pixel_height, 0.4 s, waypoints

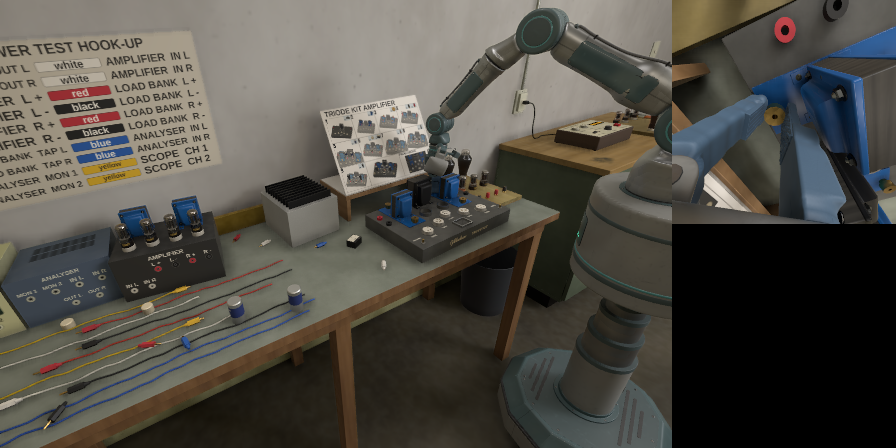R 345 536 1192, -1 100 -6, -11 -6 -99, 22. Base. Camera 589, -3 49 87, 100 7 0

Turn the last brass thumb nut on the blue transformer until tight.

R433188054499534500490 B500500500
